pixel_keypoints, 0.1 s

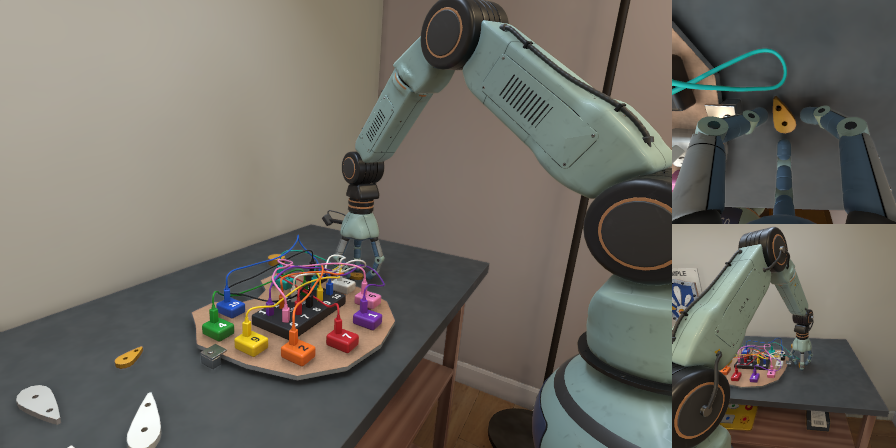R 53 114 947, -3 96 27, 87 -11 49, 43, tips 0 -29 147, 26 15 147, -25 15 147. Base. Camera 1143, 3 -96 -27

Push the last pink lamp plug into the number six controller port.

R523500501509575499532567503t500500500i500500500m500500500
